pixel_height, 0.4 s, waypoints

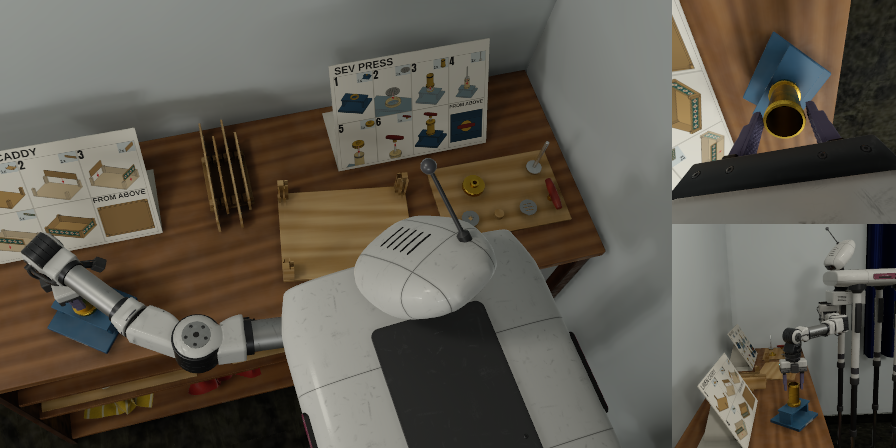R -519 1560 574, 0 100 1, 38 1 -92, 60. Base. Camera 1714, 4 90 44, 100 -4 0

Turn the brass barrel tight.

R075291154500399499500 B500500500
